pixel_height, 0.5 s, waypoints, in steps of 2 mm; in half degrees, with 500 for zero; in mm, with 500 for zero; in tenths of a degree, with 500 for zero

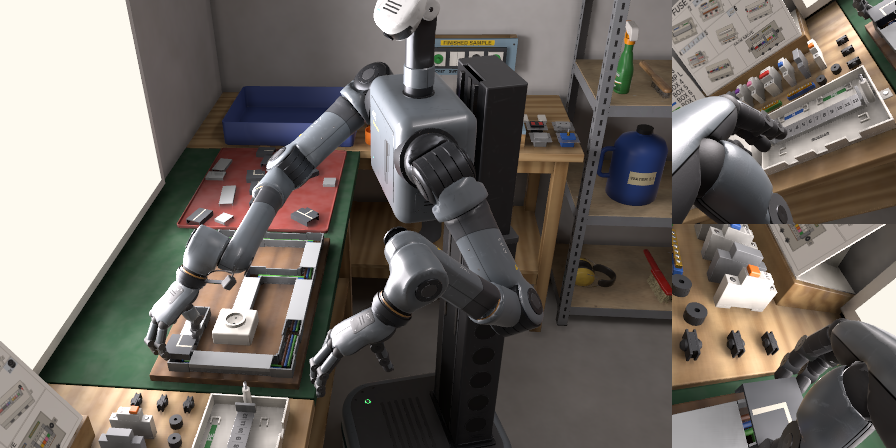R -364 964 1054, 0 100 -1, -78 -1 -62, 55, tips 17 11 124, 27 82 125, 6 83 124, -14 43 57. L -1 815 815, 0 100 0, 99 0 17, 96, tips 17 13 122, 29 -106 123, 6 -107 125, -18 -107 121. Base. Camera 1839, -2 54 84, 100 4 0

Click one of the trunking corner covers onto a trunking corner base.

R179350429507497489485t504535492i498481497m500482496r500500500 L352370512 B500500500
